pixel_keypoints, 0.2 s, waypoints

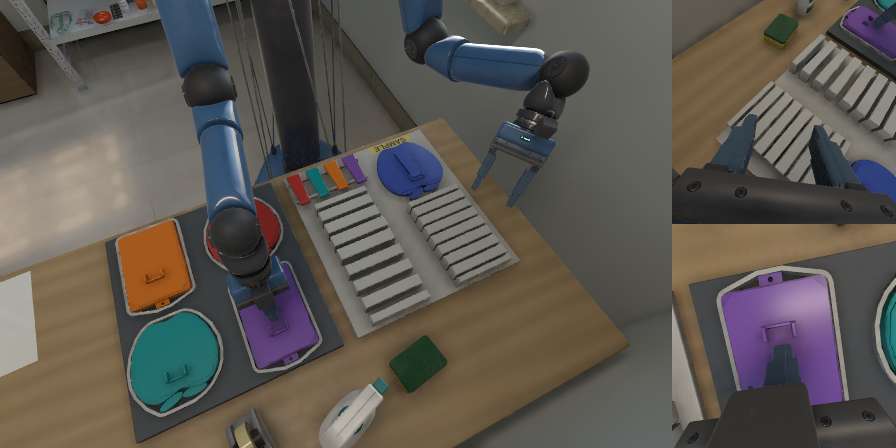R -125 172 698, 13 72 69, -91 36 -21, 0. L 304 -62 689, -36 86 36, -83 -47 29, 60. Base. Camera 741, 0 -49 -87

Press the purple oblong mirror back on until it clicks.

R420578523442630520433636521 L690362500637437500676465500 B500500500
